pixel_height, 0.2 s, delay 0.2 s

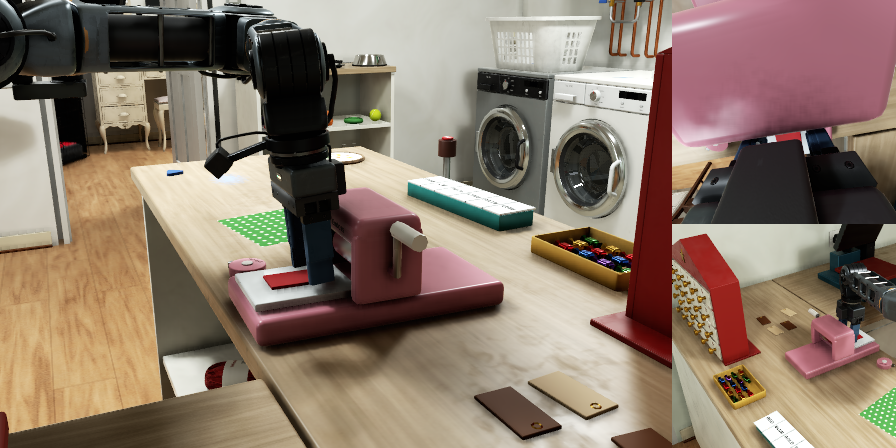R -31 270 737, 8 100 3, 35 -1 -94, 52. Camera 328, 0 29 96, 100 1 0

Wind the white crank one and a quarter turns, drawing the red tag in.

R307228104500476500497
